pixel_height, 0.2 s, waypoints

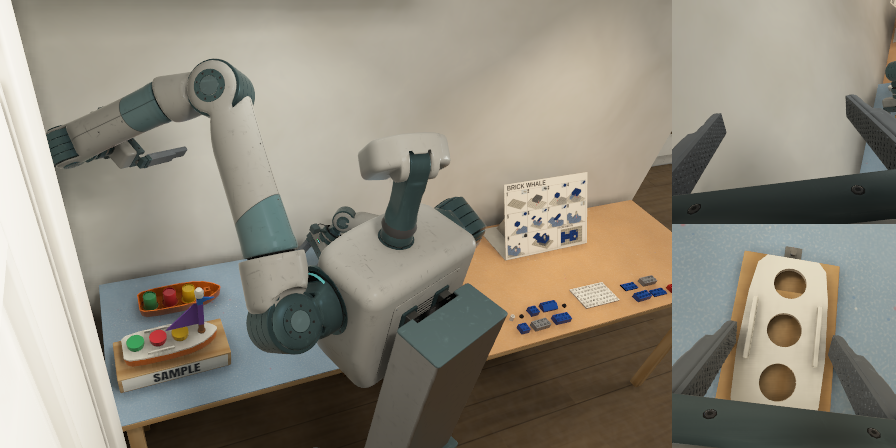R 12 1268 1271, -52 83 -20, -37 -1 93, 98. L -336 677 1123, 49 28 83, 72 41 -56, 128. Camera 1317, 7 63 77, 99 -11 0

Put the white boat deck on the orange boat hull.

R295276045499500500500 L161130640500500500500
